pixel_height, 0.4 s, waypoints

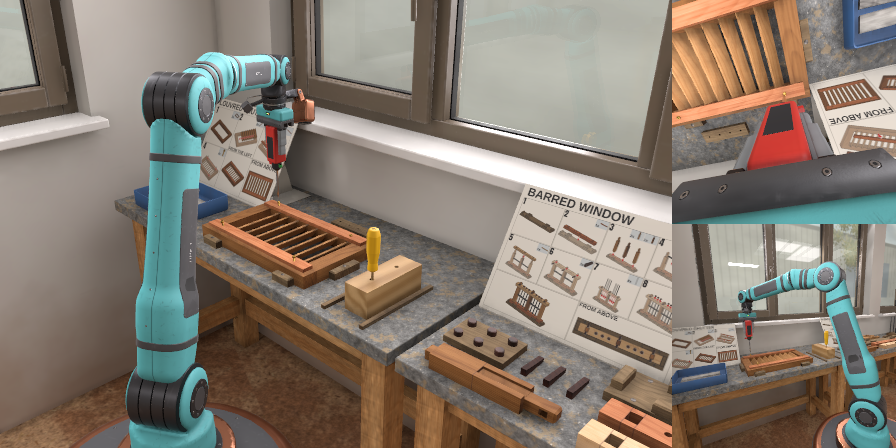R -175 573 1791, 0 100 0, -70 0 72, 42. Camera 797, 0 41 91, 100 1 0

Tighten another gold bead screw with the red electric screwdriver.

R275148223500500500490
